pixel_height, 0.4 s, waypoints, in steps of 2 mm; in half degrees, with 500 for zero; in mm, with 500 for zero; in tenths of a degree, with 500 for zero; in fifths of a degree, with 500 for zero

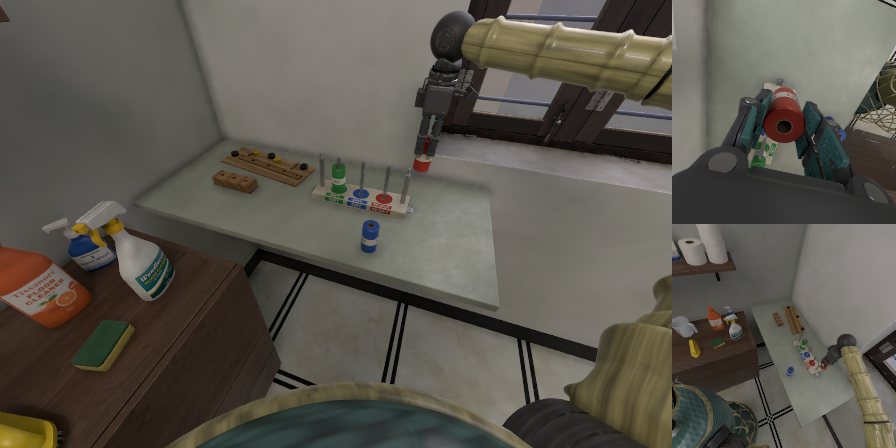R 239 326 649, 0 100 0, -34 0 -94, 42. Base. Head -13 44. Camera 1463, 0 69 72, 100 0 0

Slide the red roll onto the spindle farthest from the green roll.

R396134573501500500499
